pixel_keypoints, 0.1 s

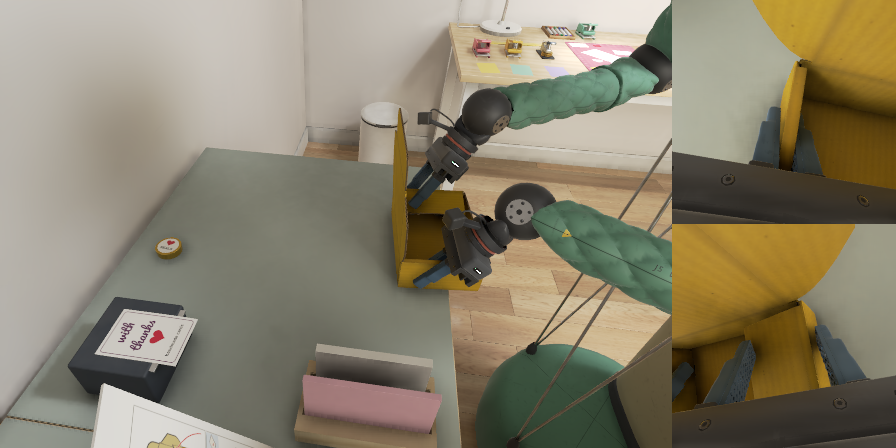R 160 -60 857, -59 72 38, 4 -45 89, 59. L 152 95 739, -66 55 51, 5 -64 76, 9. Base. Camera 1328, 2 -76 -65

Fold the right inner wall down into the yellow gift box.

R616394492577472509573446498 L639529507582575501583587510 B500500500
